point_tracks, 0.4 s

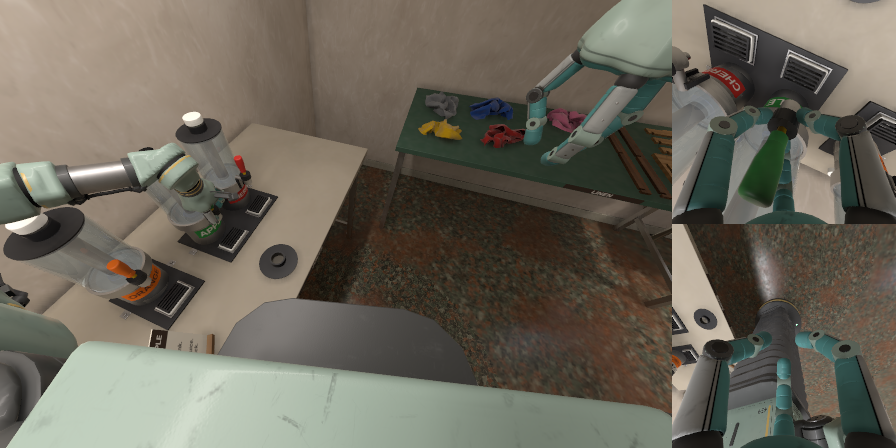R 286 -104 294, 0 59 81, 50 70 -51, 32, tips 0 -24 147, 21 12 146, -21 12 146. L -375 -41 681, -16 32 93, 46 86 -22, 30, tips 0 24 146, 20 -11 146, -18 -11 146. Base. Camera 1529, 0 -59 -81
0: (660.7, 24.7, 0.197)
1: (534.2, 133.9, 0.307)
2: (573.4, 154.7, 0.281)
3: (0.000, -0.024, 0.147)
4: (0.021, 0.012, 0.146)
5: (-0.021, 0.012, 0.146)
10: (195.0, 191.4, 0.569)
11: (214.3, 216.3, 0.675)
12: (208.7, 202.5, 0.686)
13: (0.000, 0.024, 0.146)
14: (0.020, -0.011, 0.146)
15: (-0.018, -0.011, 0.146)
base: (0.000, 0.000, 0.000)

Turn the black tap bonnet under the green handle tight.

0: (661.2, 24.8, 0.197)
1: (534.5, 134.0, 0.307)
2: (573.8, 154.8, 0.281)
4: (0.021, 0.012, 0.147)
5: (-0.020, 0.013, 0.146)
10: (195.4, 191.1, 0.569)
11: (214.4, 216.2, 0.675)
12: (208.0, 202.9, 0.685)
13: (0.000, 0.026, 0.146)
15: (-0.019, -0.011, 0.146)
